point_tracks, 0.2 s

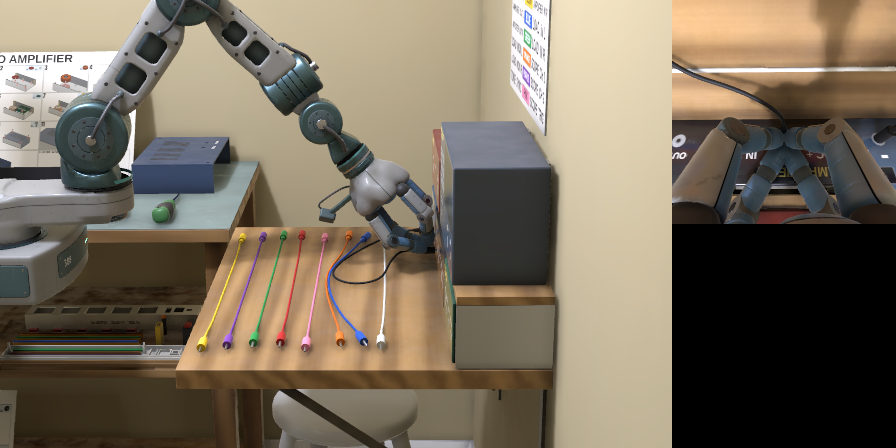R 145 26 1846, 65 73 19, 57 -64 52, 4, tips 0 -13 155, 14 0 155, 0 9 153, -8 0 153. Base. Camera 604, -2 -96 -29
0: (376.0, 185.0, 1.822)
1: (419.1, 243.5, 1.839)
2: (426.7, 234.2, 1.852)
3: (0.000, -0.013, 0.155)
4: (0.014, 0.000, 0.155)
5: (0.000, 0.009, 0.153)
6: (-0.008, 0.000, 0.153)
base: (0.000, 0.000, 0.000)

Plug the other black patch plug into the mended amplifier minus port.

0: (374.6, 192.3, 1.826)
1: (428.3, 241.5, 1.839)
2: (433.6, 232.5, 1.849)
3: (0.000, 0.009, 0.141)
4: (-0.020, 0.000, 0.130)
5: (0.000, -0.019, 0.131)
6: (0.020, 0.000, 0.131)
